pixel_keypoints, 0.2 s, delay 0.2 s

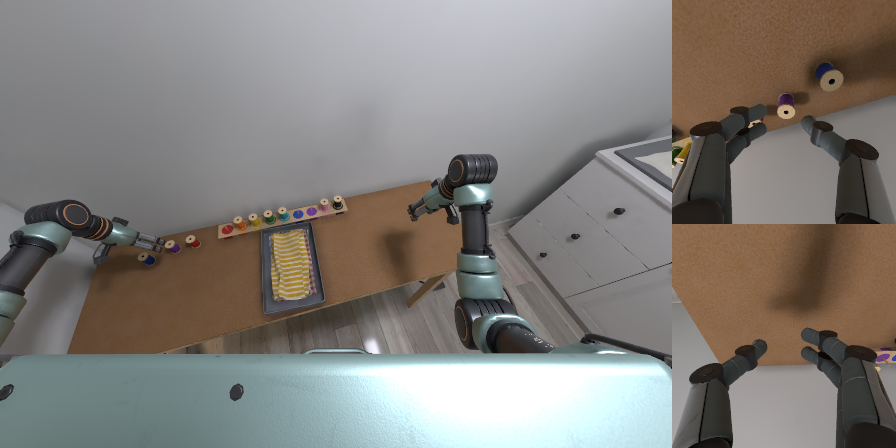R 272 -35 701, -8 34 94, -96 23 -17, 37, tips 0 -28 145, 12 27 147, -12 27 146. L -583 64 704, 6 33 94, -98 -16 12, 38, tips 0 28 145, 12 -27 146, -12 -27 146. Base. Head 0 56. Camera 732, 0 -56 -83

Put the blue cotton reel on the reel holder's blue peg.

R605455500594479501576486499t500500500i500500500m500500500 L267519518298531519314540511t500500500i500500500m500500500 B500500500
